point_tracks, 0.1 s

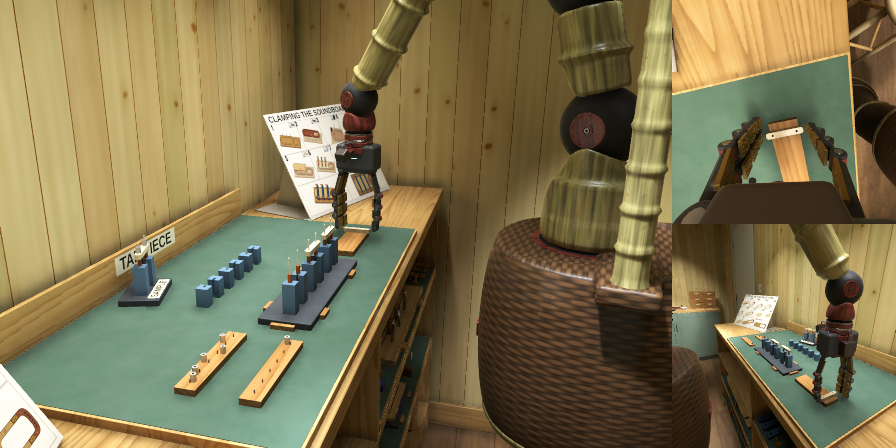R 51 -7 1371, 0 96 29, 90 13 -42, 72. Camera 444, 0 -96 -29
0: (357.5, 168.8, 1.336)
1: (339.0, 217.5, 1.390)
2: (375.6, 222.4, 1.352)

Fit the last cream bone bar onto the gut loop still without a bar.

0: (357.9, 170.6, 1.337)
1: (343.0, 219.7, 1.387)
2: (372.0, 223.7, 1.356)
